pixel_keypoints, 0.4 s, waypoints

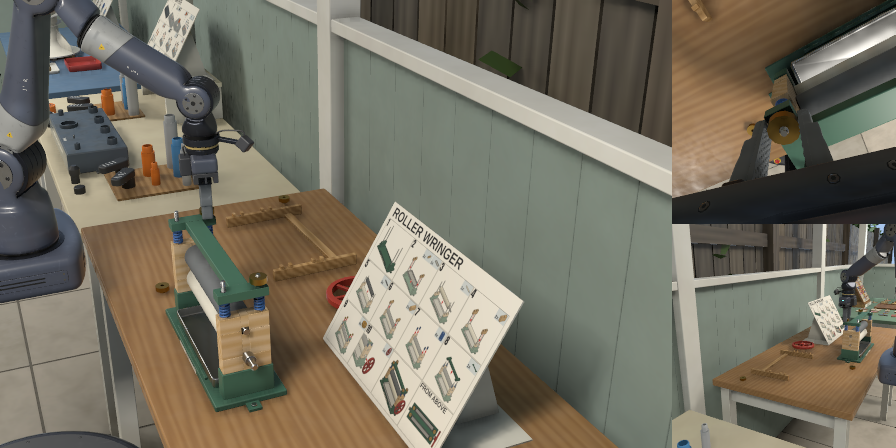R -253 -29 1727, 1 91 40, 21 39 -89, 29. Base. Camera 898, -1 -91 -41

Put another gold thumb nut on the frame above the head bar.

R366386499370464503372482496 B500500500
